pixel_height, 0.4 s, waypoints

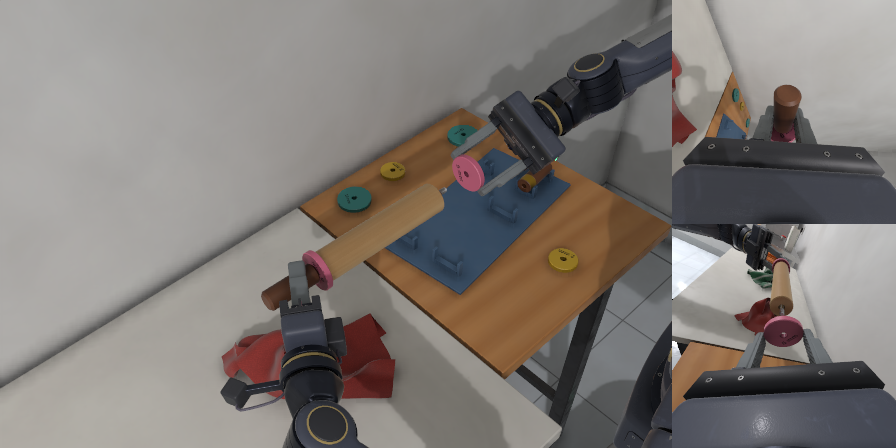R 153 653 746, -84 30 -45, -54 -50 68, 55. L -93 653 553, -13 0 99, -1 -100 0, 27. Base. Camera 869, -5 71 70, 100 7 0

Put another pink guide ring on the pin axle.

R468172216500500500490 L298279217501500499473 B500500500
